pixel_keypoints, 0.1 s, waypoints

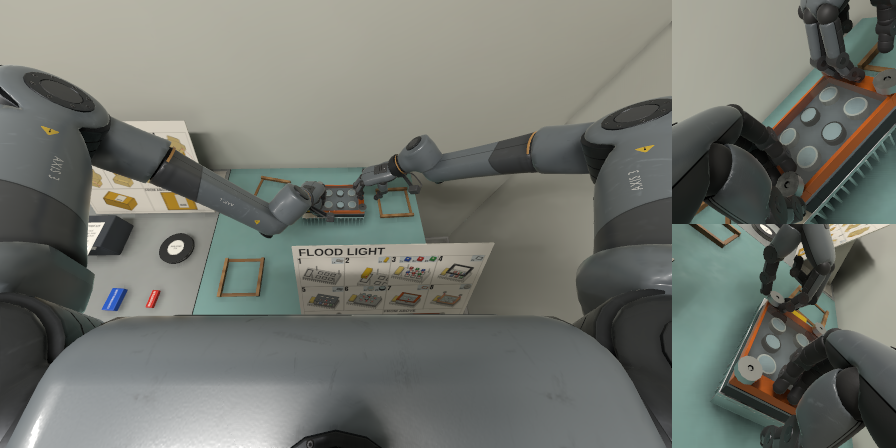R 110 -94 744, -2 46 89, -99 -15 6, 32, tips 17 23 123, 26 71 125, 6 71 125, -13 40 67. L -57 -56 721, 2 42 91, -23 89 -40, 21, tips 17 -28 124, 25 -66 125, 6 -64 125, -13 -40 67. Base. Head 0 62. Camera 693, 0 -47 -88

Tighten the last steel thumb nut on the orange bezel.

R537424515541461512523458514t500500500i501507502m500500500r500500500 L478441504481477508483468498t502477492i499511496m500513495r500500497 B500500500 E500500
